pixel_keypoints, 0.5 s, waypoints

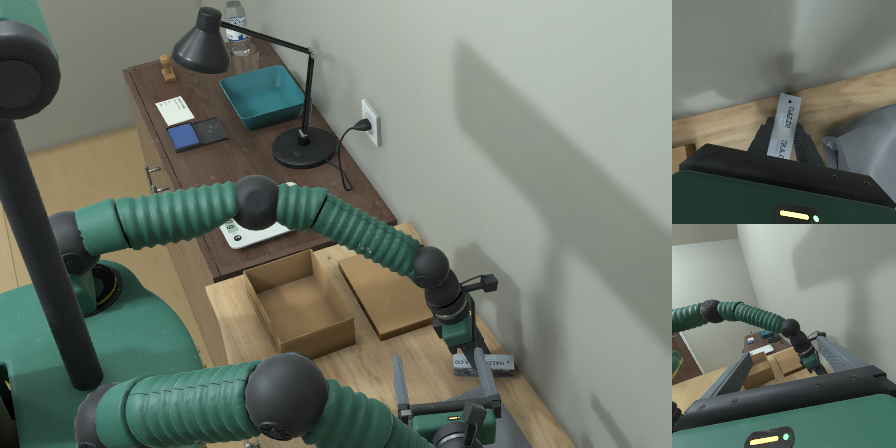R 153 206 1359, -7 -59 80, 100 -9 2, 110. L 274 256 1703, 45 70 56, -9 66 -75, 34. Camera 2193, -7 -76 -65

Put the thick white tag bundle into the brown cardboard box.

R615797500558711500644699500 L607595470633666479632654464
